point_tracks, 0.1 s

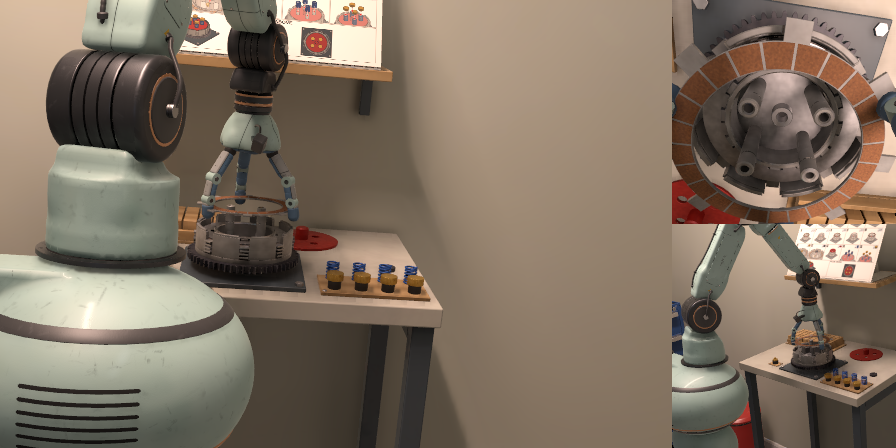R -144 -30 1439, -10 97 24, -95 -16 26, 132, tips 0 -81 146, 63 35 148, -60 34 148. Base. Camera 431, 9 -97 -24
0: (250.3, 129.5, 1.411)
1: (289.1, 211.7, 1.419)
2: (200.9, 196.7, 1.459)
3: (0.000, -0.081, 0.146)
4: (0.063, 0.035, 0.148)
5: (-0.060, 0.034, 0.148)
base: (0.000, 0.000, 0.000)

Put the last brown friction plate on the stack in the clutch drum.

0: (249.9, 134.8, 1.410)
1: (283.2, 216.4, 1.423)
2: (204.0, 201.7, 1.457)
3: (0.003, -0.061, 0.151)
4: (0.043, 0.014, 0.151)
5: (-0.050, 0.025, 0.150)
